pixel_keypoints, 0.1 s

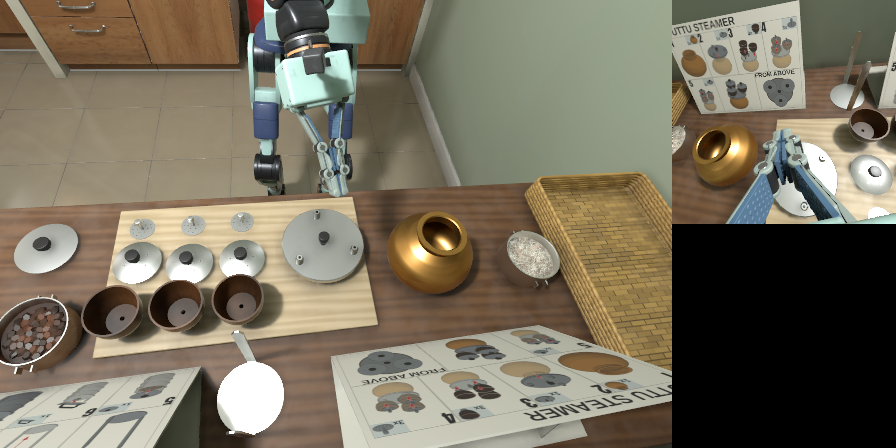R 2 -62 559, 21 94 27, -92 29 -28, 0. Camera 684, 9 -52 -85

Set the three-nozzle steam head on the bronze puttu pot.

R470346576500448580481458571
